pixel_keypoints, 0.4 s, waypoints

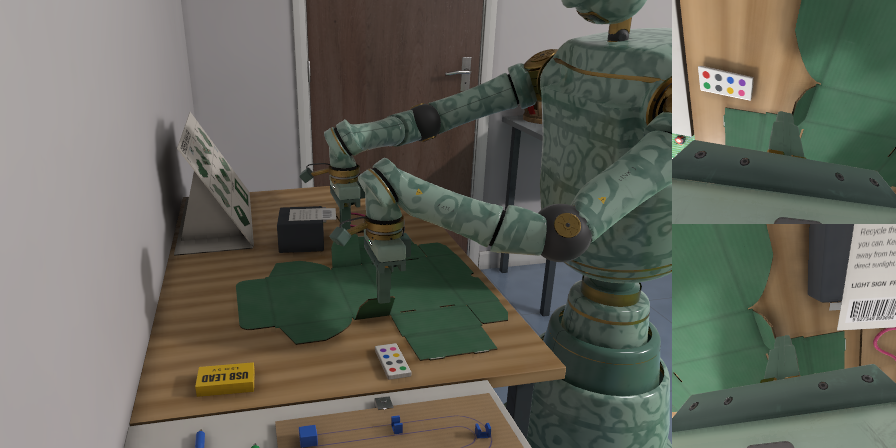R 22 13 1343, 2 92 38, -20 -37 91, 0. L 86 129 1055, 2 93 37, -19 -36 91, 0. Base. Camera 595, -3 -93 -38

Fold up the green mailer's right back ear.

R514449453516528453513523454 L537495560536577560539585557 B500500500
